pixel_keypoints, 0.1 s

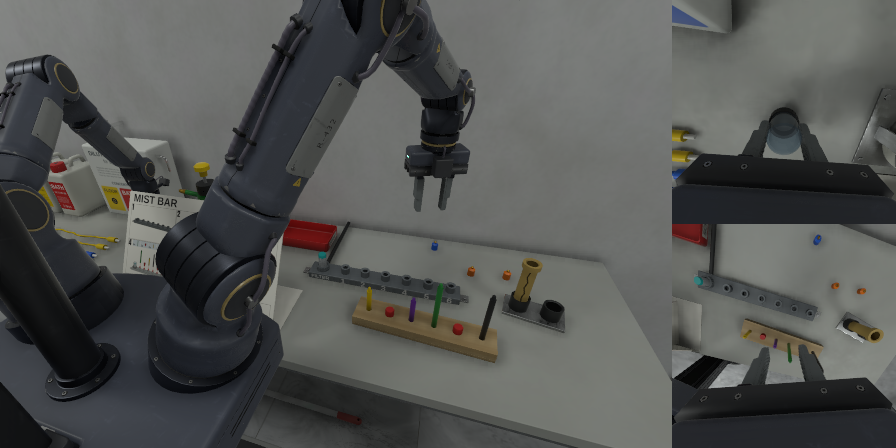R 196 -42 696, 2 85 52, 100 -6 5, 41. L -566 31 1086, 3 85 52, 96 11 -24, 43. Base. Camera 613, -3 -85 -52

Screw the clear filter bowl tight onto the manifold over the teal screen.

R600385500 L313458493332509495318506492 B500500500
